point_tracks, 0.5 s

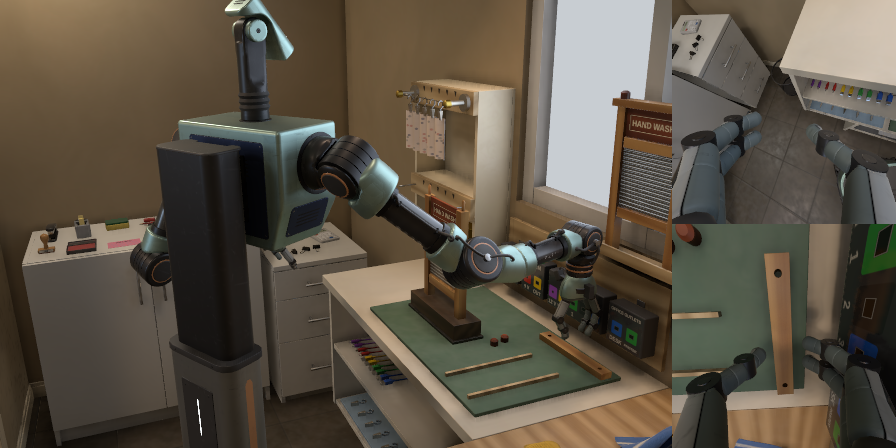R 571 254 1539, 6 95 31, 94 -17 31, 39, tips 0 -29 146, 12 28 147, -12 28 147. L -150 109 1978, 31 58 75, 59 50 -63, 49, tips 0 33 145, 12 -33 146, -12 -33 146. Base. Camera 803, -3 -95 -30
0: (577.2, 283.2, 1.501)
1: (564.1, 332.1, 1.529)
2: (584.5, 326.7, 1.548)
3: (0.000, -0.029, 0.146)
4: (0.012, 0.028, 0.147)
5: (-0.012, 0.028, 0.147)
10: (271.3, 236.3, 1.888)
11: (292.4, 264.5, 1.957)
12: (280.1, 252.5, 2.000)
13: (0.000, 0.033, 0.145)
14: (0.012, -0.033, 0.146)
15: (-0.012, -0.033, 0.146)
base: (0.000, 0.000, 0.000)

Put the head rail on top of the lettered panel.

0: (576.5, 286.3, 1.504)
1: (563.7, 335.1, 1.532)
2: (584.1, 329.6, 1.551)
5: (-0.012, 0.028, 0.146)
10: (271.2, 236.3, 1.888)
11: (292.4, 264.5, 1.957)
12: (280.1, 252.5, 2.000)
13: (0.000, 0.034, 0.145)
